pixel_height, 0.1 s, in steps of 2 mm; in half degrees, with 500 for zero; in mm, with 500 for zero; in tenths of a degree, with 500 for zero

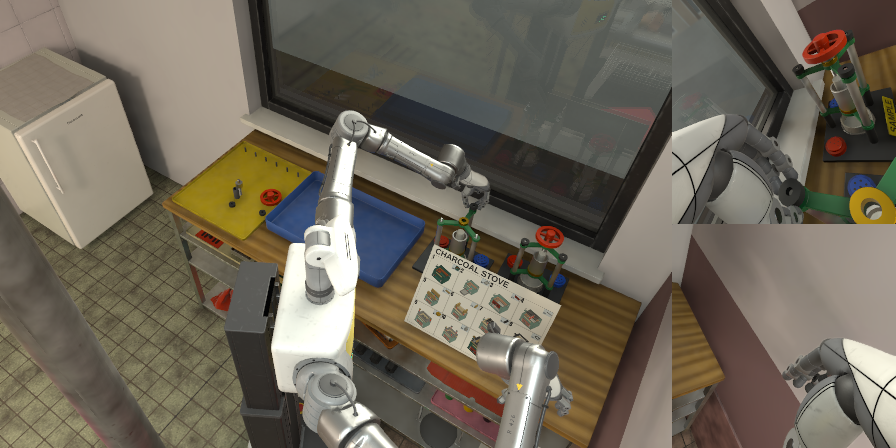R 417 1152 531, 0 100 0, 100 0 -8, 104, tips 9 -10 133, 25 112 135, 6 113 135, -11 113 131. L 467 1367 1338, 0 100 0, -100 0 -8, 22, tips 15 -31 134, 27 -71 136, 7 -66 136, -11 -47 60. Base. Camera 2407, -1 74 67, 100 1 0

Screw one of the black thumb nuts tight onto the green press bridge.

R529397627500500500500t500500500m500500500r500500500 L473203520500535500499t500500499i500502500m500501500r500501500 B500500500
